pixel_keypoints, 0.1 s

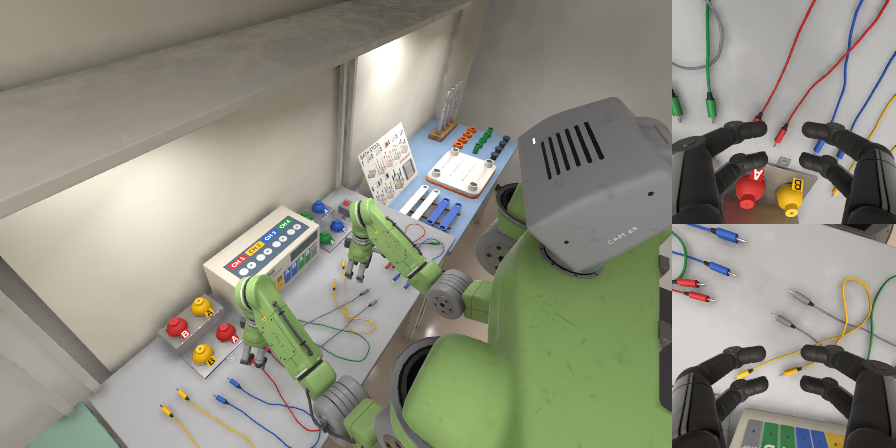R 74 156 1123, -3 73 68, -35 63 -69, 33, tips 18 -25 131, 18 24 131, -18 24 130, -18 -25 131. L -205 353 944, -8 77 63, -22 60 -77, 33, tips 18 25 131, 18 -24 130, -18 -24 130, -18 24 130. Base. Camera 977, 3 -73 -68

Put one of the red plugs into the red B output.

R524532500524559503519580497i500500500m500501500r500500500 L430645526426692529436674518t500500500i500499500m500499500r500501500 B500500500
